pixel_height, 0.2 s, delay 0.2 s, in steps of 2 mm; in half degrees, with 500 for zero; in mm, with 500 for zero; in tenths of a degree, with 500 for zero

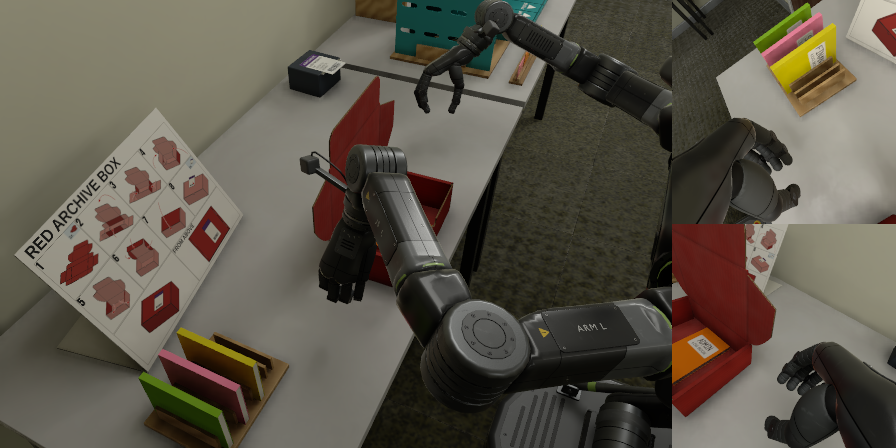R 211 699 1102, -4 91 -42, -100 0 9, 40, tips 15 20 124, 21 74 125, 4 74 125, -13 75 122, -28 77 110. L -15 713 619, 4 93 36, 46 -33 82, 24, tips 15 -28 124, 21 -66 125, 4 -68 125, -13 -68 121, -28 -70 109. Base. Camera 1647, -2 69 72, 100 3 0

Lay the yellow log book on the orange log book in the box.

R438106474500500500501t500500500i500500500m500500499r500499500l500500500 L284298470471497514502t500502500i500499500m500500501r500500500l500500500 B500500500
